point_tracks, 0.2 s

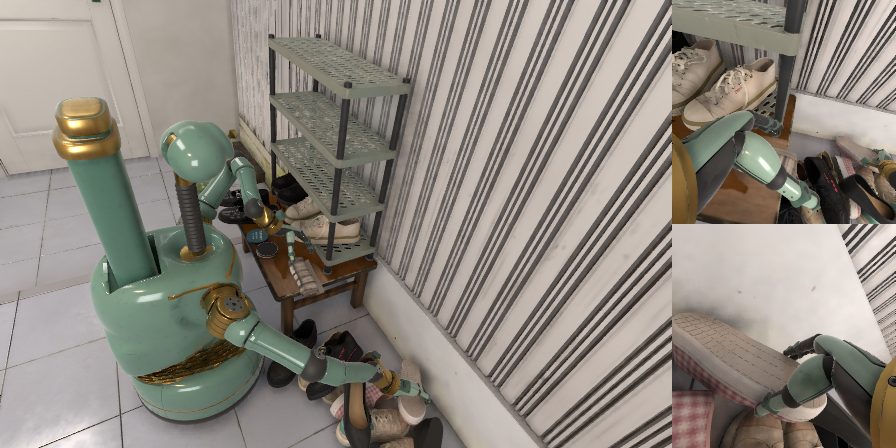R 222 525 1062, 15 74 65, 98 -2 -21, 75, tips 13 1 106, 18 88 105, 3 89 105. L -99 92 1053, 42 91 -2, -48 20 -85, 81, tips 13 13 102, 18 -92 103, 4 -92 104. Camera 1150, 9 -78 -62
0: (407.6, 378.5, 0.984)
1: (392.4, 395.2, 1.072)
2: (424.5, 398.0, 1.052)
3: (0.013, 0.001, 0.106)
4: (0.018, 0.088, 0.105)
5: (0.003, 0.089, 0.105)
10: (285.4, 217.5, 1.056)
11: (292.4, 258.6, 1.010)
12: (311.1, 249.2, 1.096)
13: (0.013, 0.013, 0.102)
14: (0.018, -0.092, 0.103)
15: (0.004, -0.092, 0.104)

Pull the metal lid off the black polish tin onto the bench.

0: (407.9, 378.3, 0.981)
1: (395.0, 395.3, 1.067)
2: (422.2, 397.6, 1.051)
3: (0.014, 0.045, 0.100)
4: (0.017, 0.057, 0.108)
5: (0.004, 0.073, 0.106)
10: (285.4, 217.5, 1.056)
11: (292.4, 258.6, 1.010)
12: (311.1, 249.3, 1.096)
14: (0.018, -0.091, 0.103)
